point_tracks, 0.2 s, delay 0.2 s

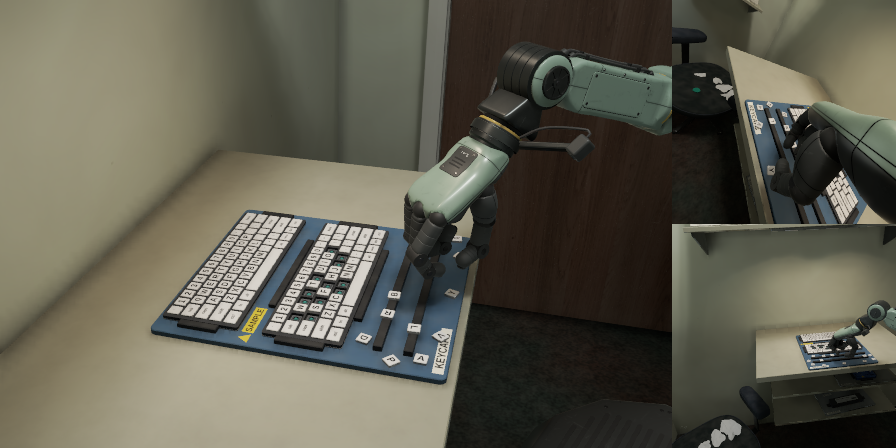R 142 60 916, -1 88 48, -86 24 -45, 9, tips 22 36 129, 24 77 130, 8 52 90, -13 48 80. Base. Camera 537, 0 -88 -47
0: (455.6, 184.1, 0.859)
1: (456.5, 267.1, 0.923)
2: (438.1, 273.3, 0.910)
3: (0.022, 0.036, 0.129)
4: (0.024, 0.077, 0.130)
5: (0.008, 0.052, 0.090)
6: (-0.013, 0.048, 0.080)
base: (0.000, 0.000, 0.000)

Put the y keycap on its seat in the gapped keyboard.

0: (455.5, 191.5, 0.873)
1: (452.8, 271.0, 0.940)
2: (441.4, 280.8, 0.920)
5: (0.007, 0.052, 0.089)
